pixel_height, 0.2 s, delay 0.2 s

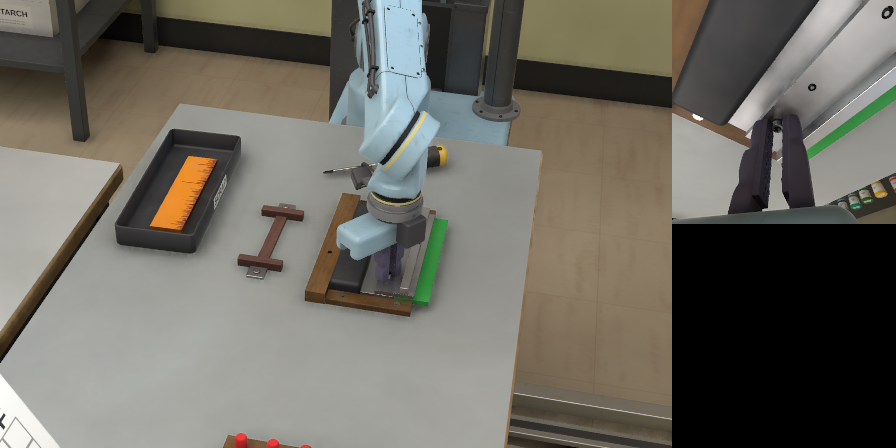R 93 870 1150, 0 100 0, 78 0 62, 9. Camera 903, 1 57 82, 100 -3 0

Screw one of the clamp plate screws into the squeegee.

R391268032500603500499
